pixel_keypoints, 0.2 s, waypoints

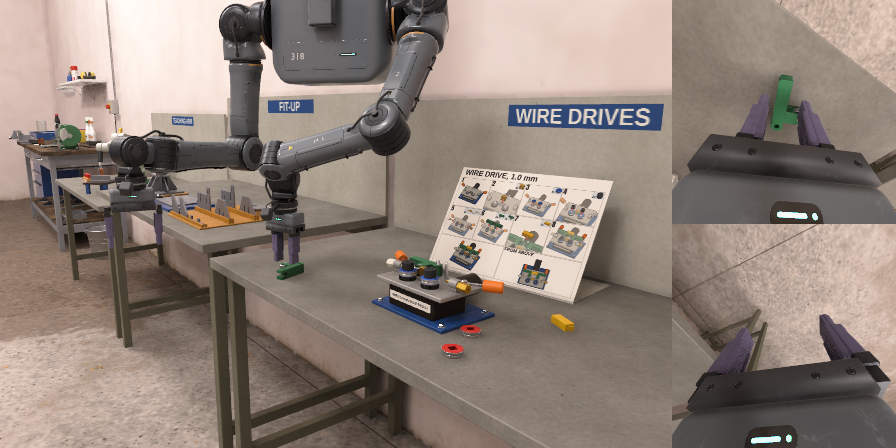R -469 40 1287, 1 99 17, -92 8 -40, 94. L -131 88 1448, 1 98 21, -81 -12 58, 42. Base. Camera 442, -1 -98 -21

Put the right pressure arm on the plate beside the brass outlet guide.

R296448500 L448488501442553499458557502 B500500500
